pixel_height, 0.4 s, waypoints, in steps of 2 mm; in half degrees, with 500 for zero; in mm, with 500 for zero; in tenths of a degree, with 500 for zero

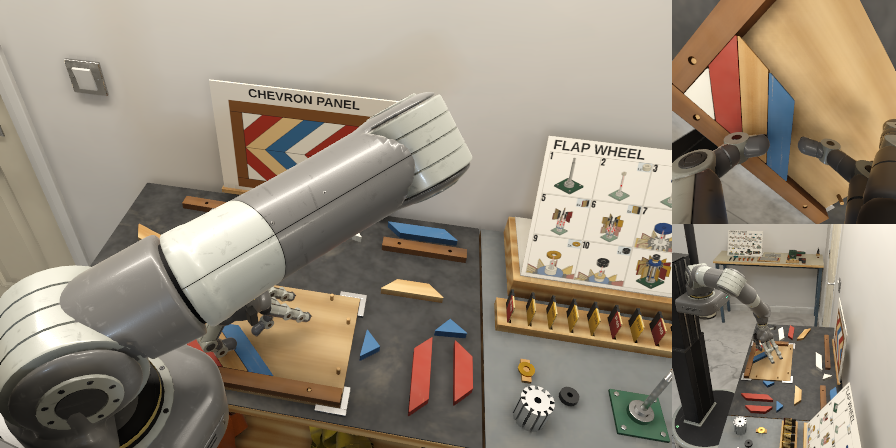R -153 898 622, 2 100 1, 81 -2 59, 34, tips 0 -30 158, 30 124 158, 0 27 161, -30 122 159. Base. Camera 1794, 2 69 73, 100 -3 0

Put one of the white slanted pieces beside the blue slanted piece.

R264282459491450507501t500500500i500500500m500500500r500504496 B500500500
